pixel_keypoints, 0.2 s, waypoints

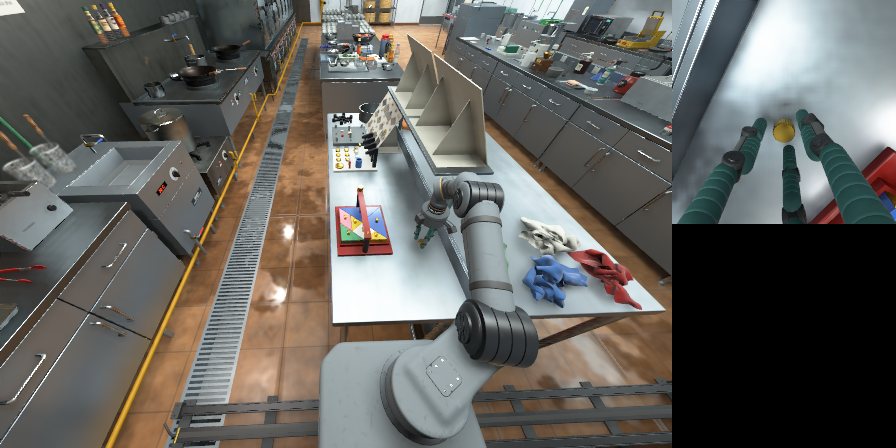R 383 73 992, 3 66 75, -22 74 -64, 44. Base. Camera 1639, 0 -66 -75

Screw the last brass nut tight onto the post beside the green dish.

R593497501585515501585532502 B500500500
